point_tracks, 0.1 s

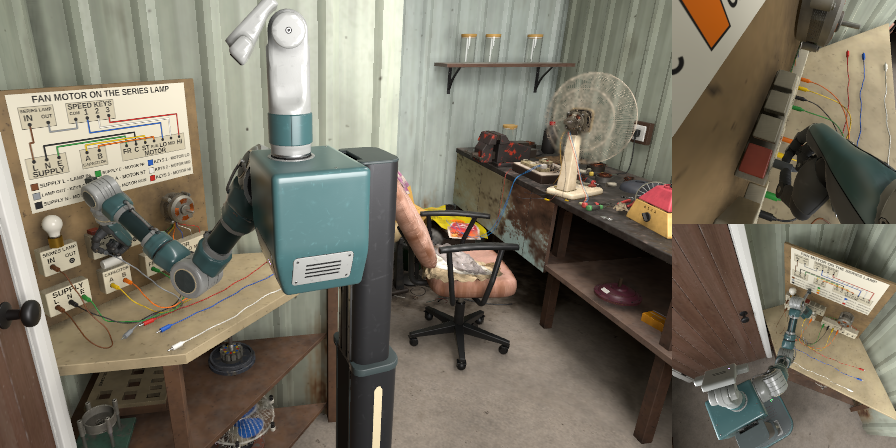R -648 86 1327, -58 79 21, 56 19 80, 0, tips 15 37 105, 18 57 109, 6 45 63, -10 43 56, -22 42 51. Base. Camera 1520, 0 -94 -35
0: (122.5, 220.0, 1.301)
1: (98.2, 253.5, 1.319)
2: (105.0, 254.5, 1.335)
3: (0.015, 0.037, 0.105)
4: (0.018, 0.057, 0.109)
5: (0.006, 0.045, 0.063)
6: (-0.010, 0.043, 0.056)
7: (-0.022, 0.042, 0.051)
base: (0.000, 0.000, 0.000)

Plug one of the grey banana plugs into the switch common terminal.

0: (121.9, 219.2, 1.302)
1: (97.4, 252.6, 1.319)
2: (104.2, 253.7, 1.336)
3: (0.016, 0.043, 0.102)
4: (0.020, 0.049, 0.105)
5: (0.006, 0.045, 0.064)
6: (-0.010, 0.043, 0.057)
